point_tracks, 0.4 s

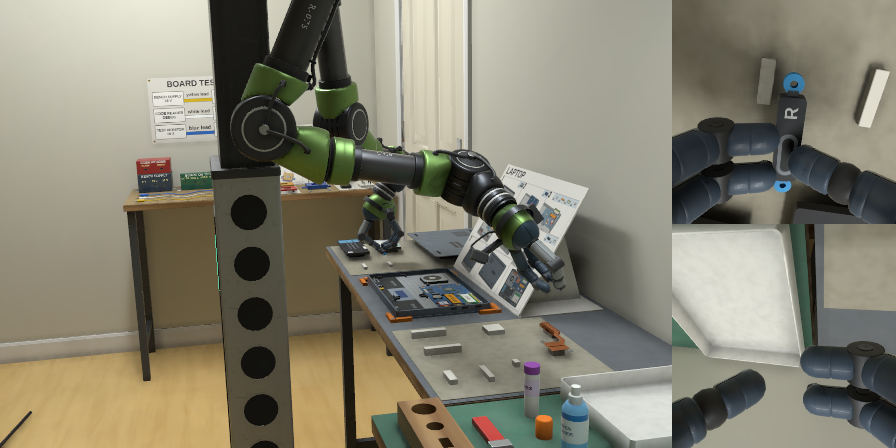R 350 101 1181, 58 81 1, -9 5 99, 18, tips 0 -18 130, 12 17 131, -12 17 131. L 122 69 2018, 6 97 22, -97 11 -22, 5, tips 0 11 129, 12 -11 131, -12 -11 131. Base. Camera 1327, -4 -98 -20
0: (512.7, 225.5, 1.180)
1: (561.6, 287.6, 1.162)
2: (552.3, 286.7, 1.200)
3: (0.000, -0.018, 0.130)
4: (0.012, 0.017, 0.131)
5: (-0.012, 0.017, 0.131)
10: (378.1, 205.1, 1.992)
11: (375.8, 249.3, 2.016)
12: (384.6, 248.2, 2.021)
13: (0.000, 0.011, 0.129)
14: (0.012, -0.011, 0.131)
15: (-0.012, -0.011, 0.131)
base: (0.000, 0.000, 0.000)

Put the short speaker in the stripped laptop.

0: (512.7, 225.6, 1.179)
1: (561.7, 287.7, 1.162)
2: (552.4, 286.8, 1.200)
3: (0.000, -0.018, 0.131)
5: (-0.012, 0.017, 0.130)
10: (380.7, 202.0, 1.893)
11: (379.1, 248.4, 1.917)
12: (386.6, 247.5, 1.921)
13: (0.000, 0.008, 0.127)
14: (0.012, -0.008, 0.129)
15: (-0.012, -0.008, 0.129)
